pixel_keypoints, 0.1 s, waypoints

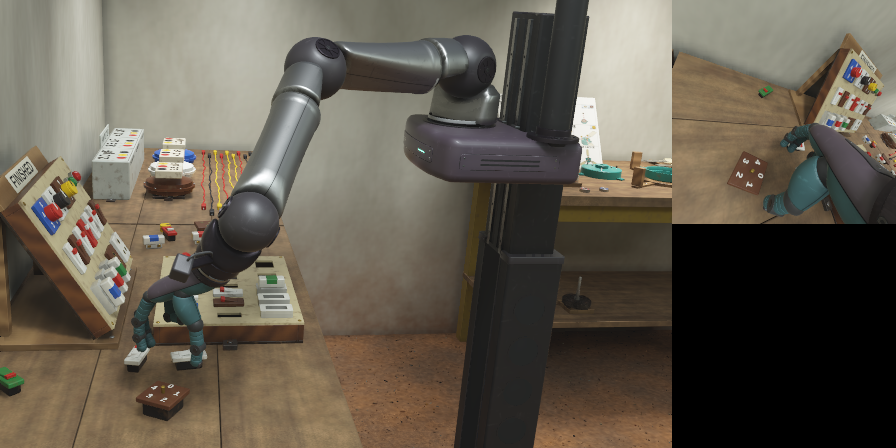R -232 175 1037, -7 95 30, -89 -20 42, 73, tips 15 3 125, 24 91 125, 6 90 126, -10 40 66, -21 39 60. Base. Camera 559, 6 -96 -28

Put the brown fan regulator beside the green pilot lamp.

R327600480355732484300711474t500500500i500500500m500500500r500500499l500500500 B500500500
